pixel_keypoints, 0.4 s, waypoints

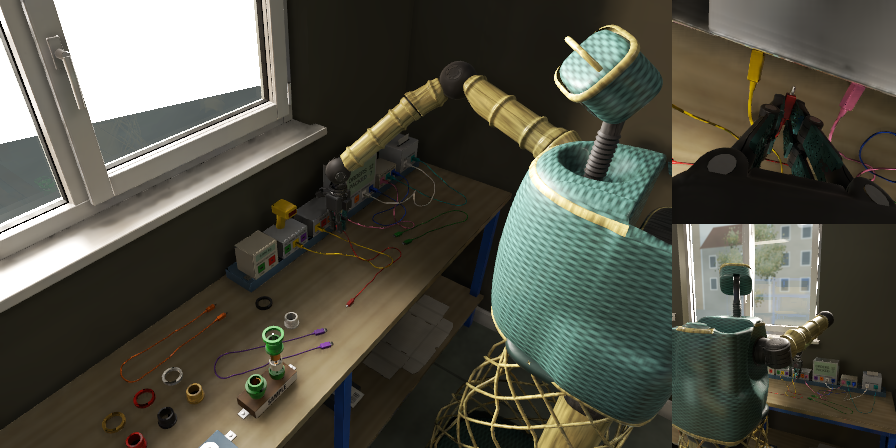R 8 6 1808, 0 81 59, 62 -47 64, 11. Camera 1162, 1 -81 -59

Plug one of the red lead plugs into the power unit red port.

R500460500499503502503499498
